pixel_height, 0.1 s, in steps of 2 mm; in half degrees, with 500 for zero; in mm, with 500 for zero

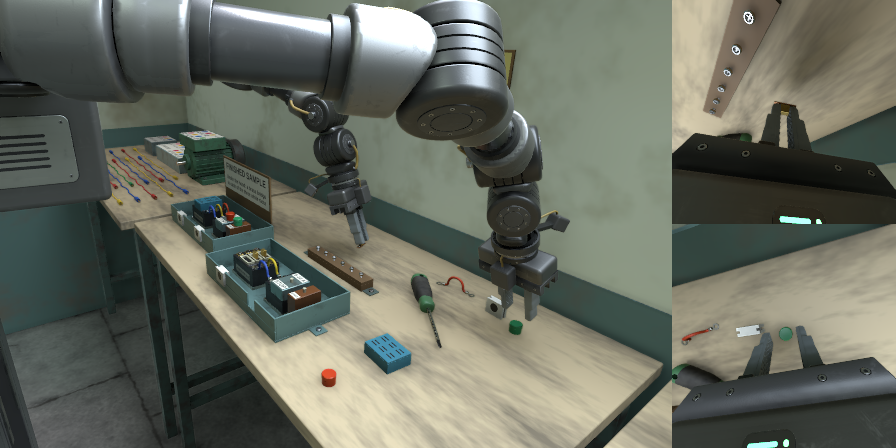R 317 401 658, 28 94 20, 59 0 -81, 34. L 65 399 937, 30 94 -16, 49 0 87, 11. Camera 1272, 1 36 93, 100 -2 0

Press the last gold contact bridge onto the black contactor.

R518305436 L336234445500470500489
